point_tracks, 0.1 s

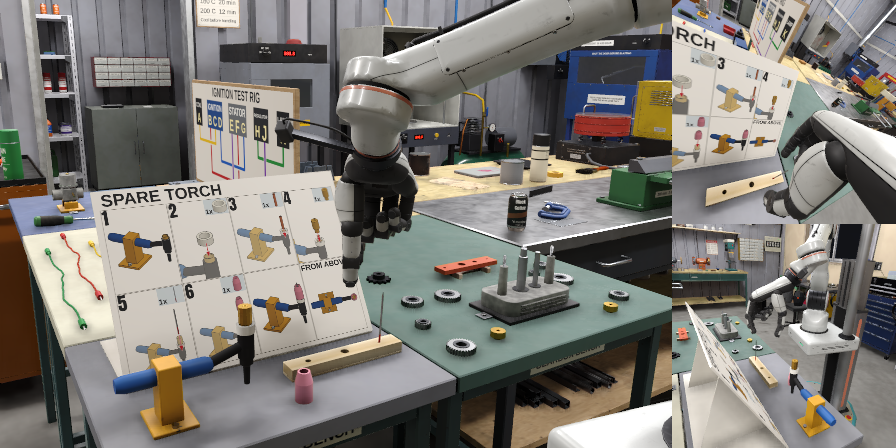R 29 56 929, -7 96 28, 15 -27 95, 43, tips 22 18 177, 22 104 178, 8 62 106, -14 57 94, -30 55 85. Base. Camera 459, 1 -97 -25
0: (360.9, 182.5, 0.895)
1: (351.5, 267.5, 0.899)
2: (356.5, 253.6, 0.959)
3: (0.022, 0.018, 0.177)
4: (0.022, 0.104, 0.178)
5: (0.008, 0.062, 0.106)
6: (-0.014, 0.057, 0.094)
7: (-0.030, 0.055, 0.085)
base: (0.000, 0.000, 0.000)

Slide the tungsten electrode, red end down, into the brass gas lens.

0: (379.0, 183.9, 0.920)
1: (378.2, 265.4, 0.930)
2: (371.2, 254.8, 0.976)
3: (0.022, 0.028, 0.177)
4: (0.022, 0.092, 0.178)
